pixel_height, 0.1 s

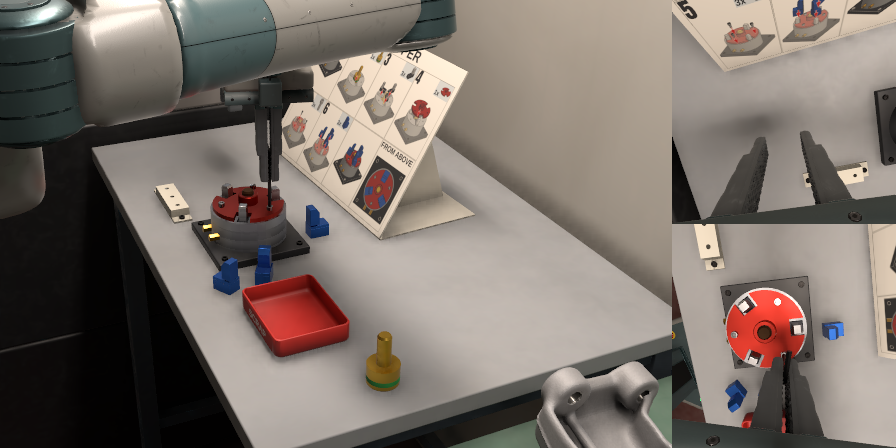R -93 598 1262, -1 100 0, 99 1 17, 4. L -179 588 1539, 0 100 0, 36 0 -93, 39. Base. Camera 735, 1 48 88, 100 -1 0

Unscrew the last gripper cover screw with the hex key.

R268171137501471499496 L230098147 B500500500
